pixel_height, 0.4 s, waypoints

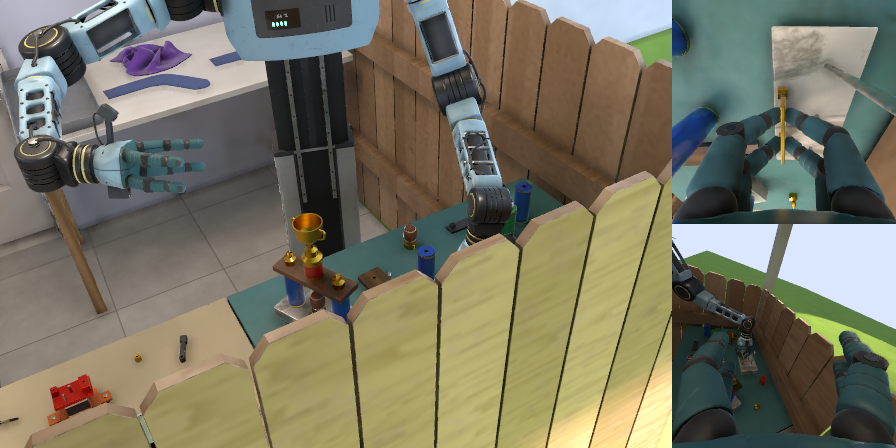R -270 538 844, 100 7 -2, 0 -35 -94, 112, tips 19 -66 131, 19 66 131, -19 66 131, -19 -66 131. L 197 973 964, -12 99 -6, 45 1 -89, 0, tips 19 6 130, 19 -7 131, -19 -7 131, -19 6 130. Base. Camera 1035, -5 62 78, 100 8 0

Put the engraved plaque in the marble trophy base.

R185164497500500500500 L469297055504496494500t500475484i500538469m500537471r500466473 B500500500
